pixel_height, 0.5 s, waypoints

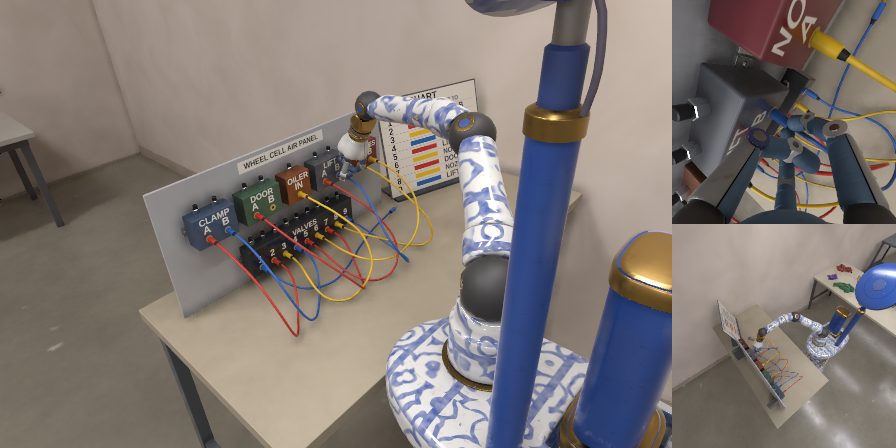R -27 580 1267, -32 88 34, 60 47 -65, 21, tips 0 28 102, 6 10 143, -11 12 145. Base. Camera 814, -5 51 86, 100 9 0

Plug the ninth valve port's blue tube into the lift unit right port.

R346174230501500501489t500500498i486489491m515489491 B500500501
